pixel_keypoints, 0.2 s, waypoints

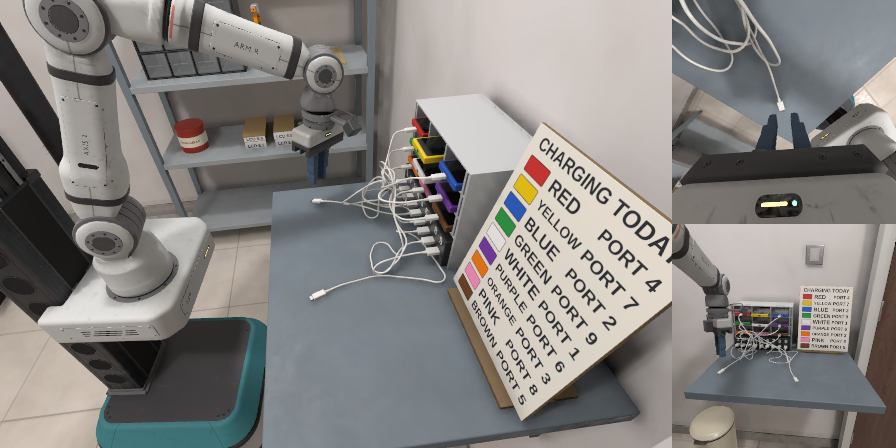R -42 -108 770, -7 76 64, -62 47 -63, 19. Camera 508, -5 -75 -66

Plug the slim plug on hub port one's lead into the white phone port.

R479372526487435529477449530
